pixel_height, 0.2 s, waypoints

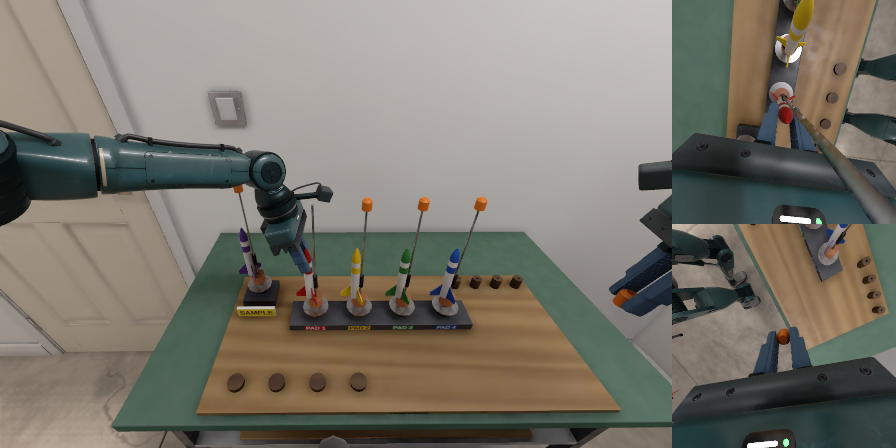R 364 265 222, -23 97 6, 25 0 97, 17. L -63 381 407, 28 96 -2, -5 -1 -100, 17. Base. Head 0 35. Camera 576, 0 57 82, 100 0 0

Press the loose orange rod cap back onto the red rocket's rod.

R631296310500500500483 L304262193500500500516
